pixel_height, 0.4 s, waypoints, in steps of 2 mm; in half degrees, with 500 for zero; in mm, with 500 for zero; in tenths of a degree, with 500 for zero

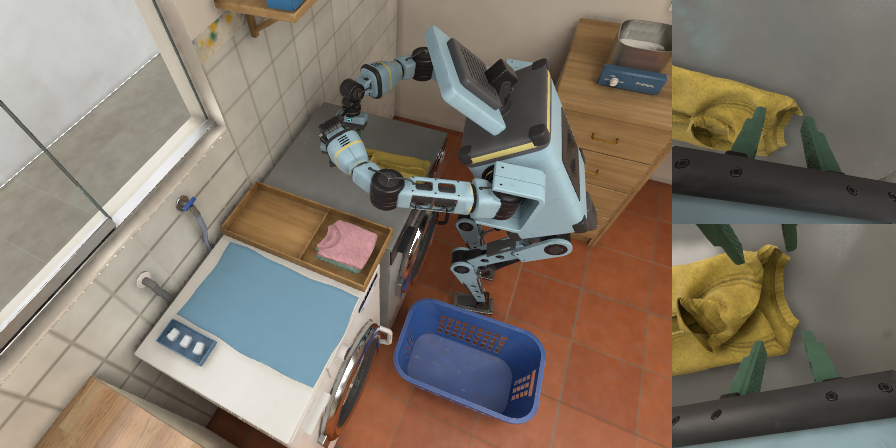R -49 1127 1176, -9 96 -25, -94 0 34, 43. L -86 1127 1079, 9 97 22, -94 0 35, 41. Base. Camera 2023, -8 82 57, 100 10 0

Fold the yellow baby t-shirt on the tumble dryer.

R350142447500500500500 L341161446500500500500 B500500500
